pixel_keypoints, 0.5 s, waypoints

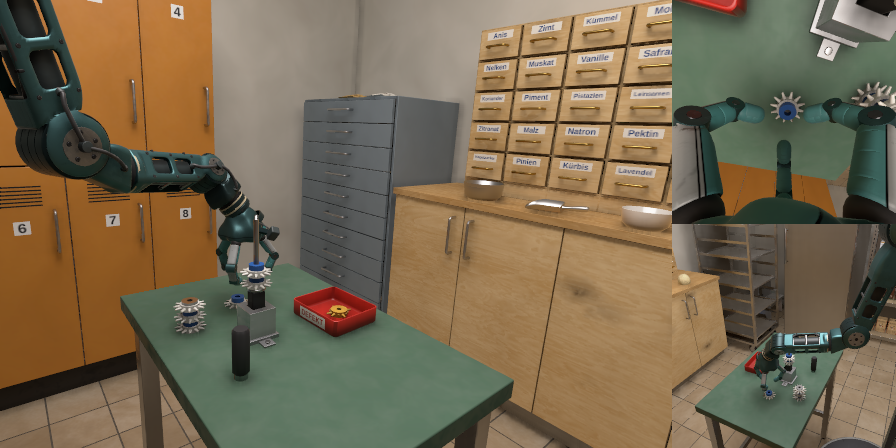R -202 121 885, -4 97 22, -91 6 -41, 48, tips 0 -33 136, 28 16 137, -28 16 137. Base. Camera 391, 4 -97 -23

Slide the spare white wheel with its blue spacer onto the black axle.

R400506504414583504386587505i501500500m500500500 B500500500
